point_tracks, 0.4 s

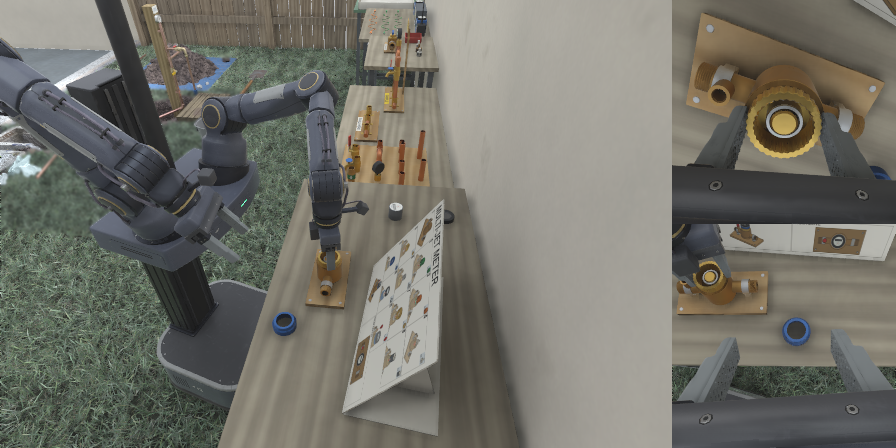R -205 37 811, 63 60 49, -4 65 -75, 74. L -17 84 1025, 2 76 65, 14 64 -75, 58. Base. Camera 1673, -1 -76 -66
0: (188.7, 204.4, 0.752)
1: (241.0, 225.9, 0.846)
2: (230.3, 257.5, 0.775)
10: (326.7, 220.4, 0.947)
11: (330.3, 266.3, 0.996)
12: (326.5, 245.1, 1.055)
base: (0.000, 0.000, 0.000)

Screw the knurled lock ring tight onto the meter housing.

0: (188.7, 204.5, 0.752)
1: (240.9, 226.0, 0.846)
2: (230.2, 257.6, 0.775)
10: (326.6, 220.5, 0.946)
11: (318.9, 262.0, 1.007)
12: (336.8, 248.7, 1.043)
